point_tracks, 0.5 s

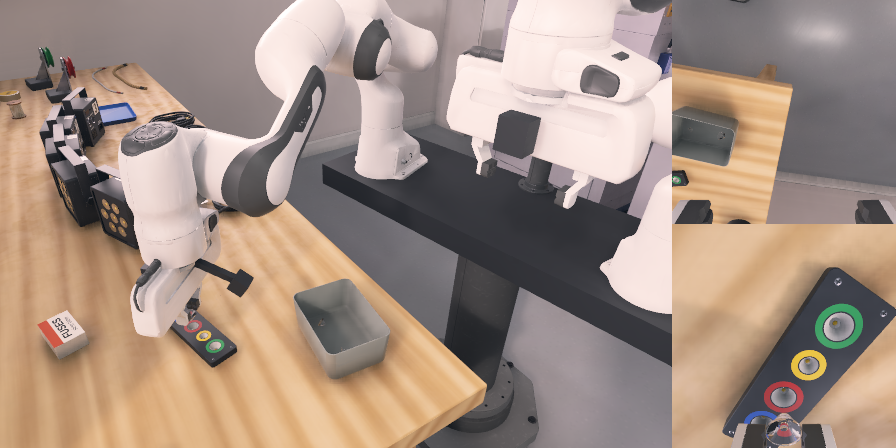R -226 129 738, 0 84 54, -21 53 -82, 19. L 205 -49 525, 0 84 54, 67 40 -63, 80. Camera 553, 0 -84 -54
0: (172.7, 243.3, 0.673)
1: (193.1, 299.1, 0.754)
2: (181.2, 316.4, 0.721)
10: (549.8, 65.5, 0.460)
11: (568.5, 194.4, 0.493)
12: (484.1, 163.2, 0.556)

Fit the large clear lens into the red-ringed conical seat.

0: (175.2, 250.1, 0.679)
1: (194.5, 305.4, 0.759)
2: (183.6, 321.5, 0.729)
10: (550.2, 65.5, 0.460)
11: (569.0, 194.3, 0.493)
12: (484.5, 163.1, 0.556)
